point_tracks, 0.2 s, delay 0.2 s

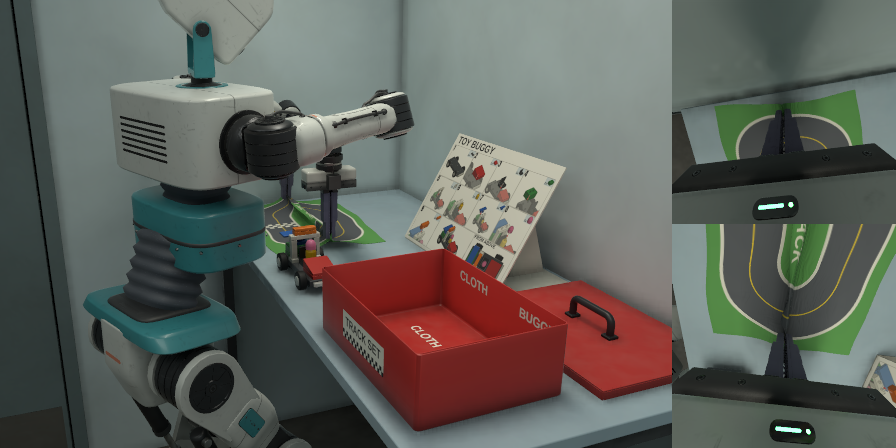R -17 22 1774, 0 95 30, 94 -11 33, 3. L -151 -90 2122, -6 87 49, 94 -11 32, 4. Base. Camera 1375, -1 -95 -30
0: (327.9, 185.5, 1.738)
1: (323.9, 232.2, 1.771)
2: (332.5, 231.2, 1.778)
10: (286.1, 156.6, 2.063)
11: (288.8, 192.7, 2.126)
12: (281.2, 193.5, 2.118)
base: (0.000, 0.000, 0.000)

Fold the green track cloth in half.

0: (328.2, 154.5, 1.715)
1: (323.5, 202.4, 1.747)
2: (333.3, 201.4, 1.755)
10: (285.0, 130.2, 2.040)
11: (288.1, 167.4, 2.103)
12: (279.7, 168.2, 2.094)
